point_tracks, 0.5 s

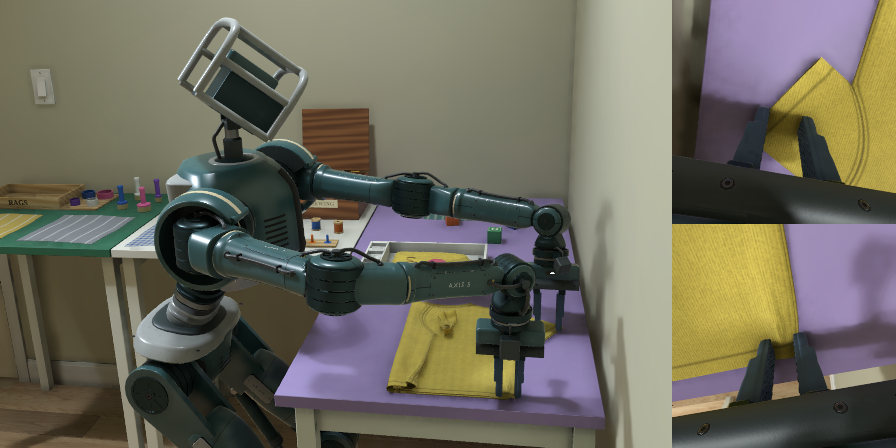R 295 282 1373, 4 95 31, 98 2 -21, 20. L 424 199 1603, -1 99 11, -98 -3 21, 29. Base. Camera 1497, -5 -95 -31
0: (509.3, 323.8, 1.335)
1: (495.5, 386.8, 1.377)
2: (519.4, 388.3, 1.369)
10: (549.1, 263.3, 1.590)
11: (534.3, 322.0, 1.608)
12: (559.8, 323.3, 1.598)
base: (0.000, 0.000, 0.000)

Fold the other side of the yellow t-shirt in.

0: (509.0, 325.9, 1.337)
1: (492.6, 388.5, 1.379)
2: (521.8, 390.5, 1.369)
10: (548.7, 265.4, 1.590)
11: (533.8, 324.0, 1.609)
12: (559.3, 325.4, 1.598)
